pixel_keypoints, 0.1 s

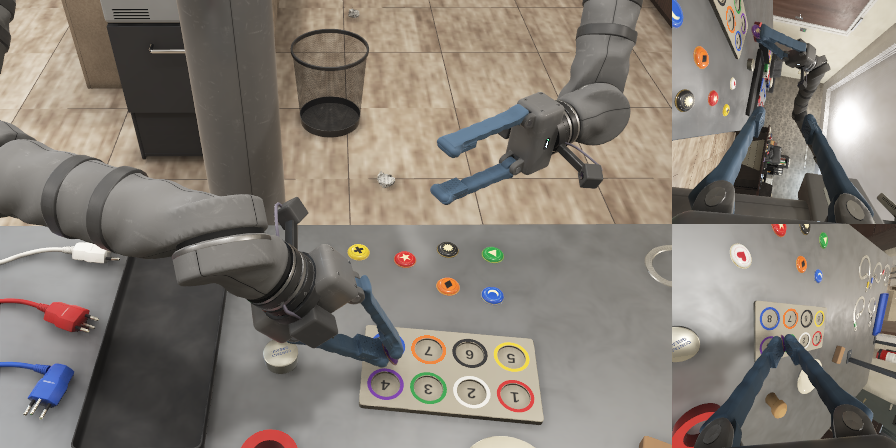R 52 134 720, 60 48 64, 78 -54 -33, 3. L 142 -68 820, -85 36 -38, 0 -72 -70, 60. Camera 1383, 0 -72 -69

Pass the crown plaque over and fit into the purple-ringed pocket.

R486628490539709490554698493 L684372500616379500609453500
